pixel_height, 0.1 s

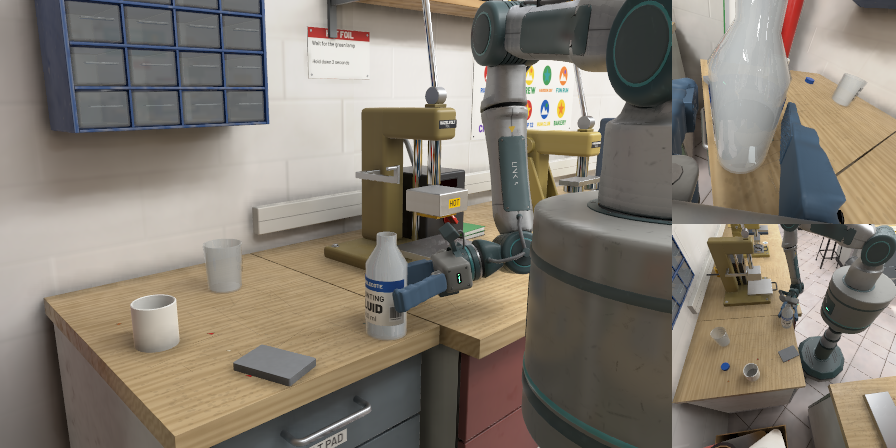R 67 308 895, -98 17 -12, -11 1 99, 90. Camera 380, 0 22 98, 100 1 0

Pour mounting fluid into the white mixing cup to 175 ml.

R372284072500500500500
